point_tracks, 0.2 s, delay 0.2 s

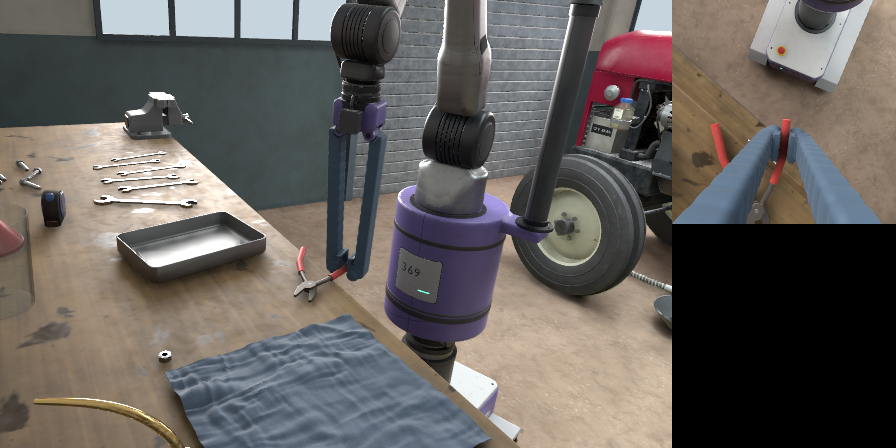R 22 75 1007, -6 91 42, 91 22 -35, 8. Camera 472, 7 -92 -39
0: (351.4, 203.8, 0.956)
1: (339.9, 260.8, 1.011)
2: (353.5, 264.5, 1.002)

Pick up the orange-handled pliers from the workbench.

0: (349.1, 193.2, 0.902)
1: (343.9, 246.5, 0.978)
2: (353.6, 249.8, 0.970)
